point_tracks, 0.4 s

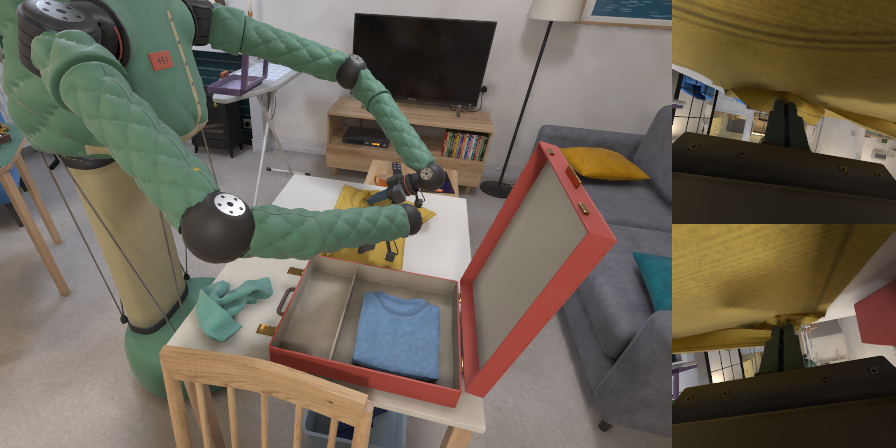R 1 53 1049, -84 30 45, -24 55 -80, 3. L 118 -81 1249, -84 31 45, -23 54 -81, 3. Base. Camera 668, 3 -82 -57
0: (373.3, 229.6, 0.994)
1: (336.4, 239.6, 1.058)
2: (334.4, 244.5, 1.039)
10: (403.3, 186.2, 1.195)
11: (369.7, 200.5, 1.239)
12: (370.8, 197.1, 1.258)
base: (0.000, 0.000, 0.000)

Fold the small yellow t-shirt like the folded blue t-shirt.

0: (373.4, 229.6, 0.995)
1: (338.0, 235.9, 1.074)
2: (332.8, 248.5, 1.025)
10: (403.4, 186.3, 1.195)
11: (368.7, 203.7, 1.223)
12: (371.7, 194.2, 1.275)
